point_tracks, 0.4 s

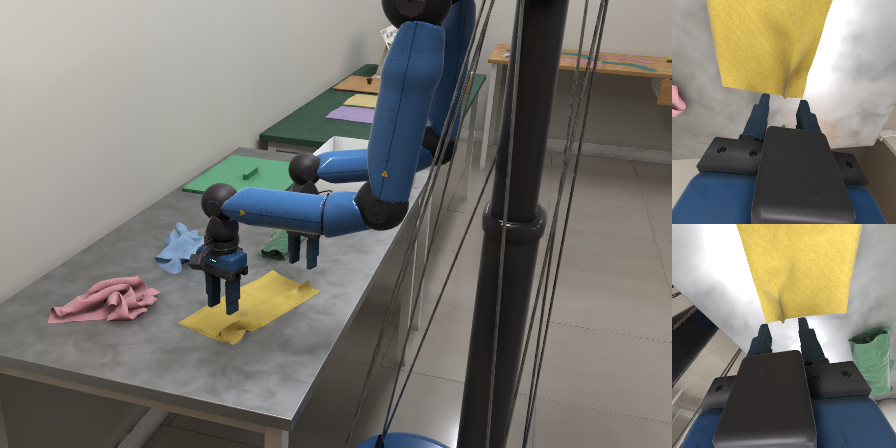R -77 85 1701, -4 92 38, -82 -25 52, 40. L -232 164 1495, -4 92 38, 82 25 -52, 40. Base. Camera 1612, 4 -92 -38
0: (303.3, 211.5, 1.656)
1: (312.4, 262.6, 1.686)
2: (292.0, 255.6, 1.717)
10: (221.0, 249.5, 1.449)
11: (233.2, 307.0, 1.479)
12: (211.6, 298.0, 1.511)
base: (0.000, 0.000, 0.000)

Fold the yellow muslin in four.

0: (302.8, 205.9, 1.651)
1: (311.9, 257.2, 1.681)
2: (291.6, 250.2, 1.713)
10: (220.3, 243.4, 1.445)
11: (232.5, 301.1, 1.475)
12: (211.0, 292.2, 1.507)
